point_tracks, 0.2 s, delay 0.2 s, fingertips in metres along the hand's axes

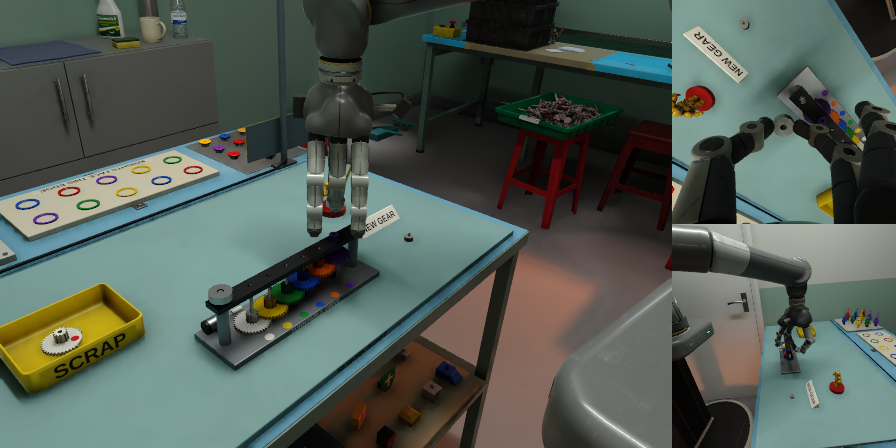R 0 -47 820, -3 87 49, 0 49 -87, 23, tips 0 -25 176, 30 96 176, 0 21 178, -30 94 176. Base. Camera 493, 3 -87 -49
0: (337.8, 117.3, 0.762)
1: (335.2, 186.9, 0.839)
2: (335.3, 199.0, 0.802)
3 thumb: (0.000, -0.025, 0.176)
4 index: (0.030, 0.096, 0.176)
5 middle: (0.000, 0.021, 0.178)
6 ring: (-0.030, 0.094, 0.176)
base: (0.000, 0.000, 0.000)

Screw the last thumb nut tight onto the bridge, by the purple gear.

0: (354.5, 121.8, 0.745)
1: (344.8, 195.3, 0.812)
2: (356.7, 202.1, 0.793)
3 thumb: (0.000, -0.017, 0.173)
4 index: (0.030, 0.094, 0.176)
5 middle: (0.000, 0.010, 0.174)
